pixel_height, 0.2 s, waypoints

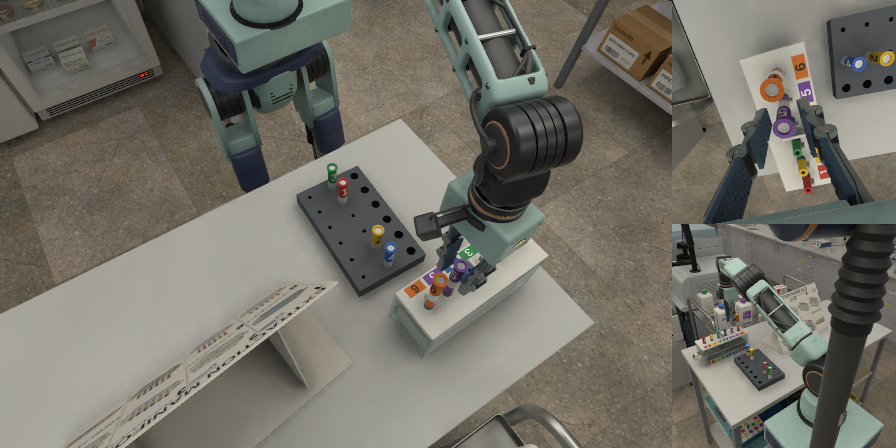R 175 603 284, 0 100 -1, -57 0 82, 34. Base. Camera 792, 0 86 51, 100 0 0

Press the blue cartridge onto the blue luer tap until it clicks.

R457270189 B500500500
